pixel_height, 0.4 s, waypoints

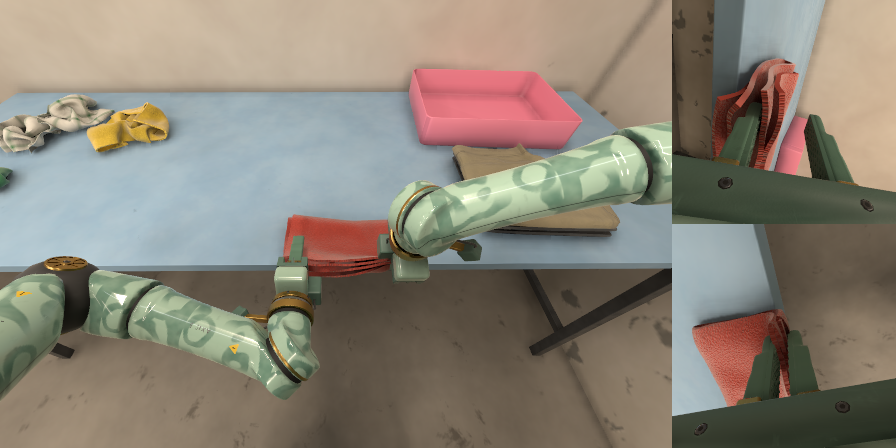R 114 452 287, 2 95 31, 1 31 -95, 10. L -70 443 302, -2 24 97, 2 -97 24, 41. Base. Head 0 50. Camera 487, 0 77 64, 100 0 0

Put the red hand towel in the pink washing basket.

R395260034501500500495 L298252042500500500500 B500500500
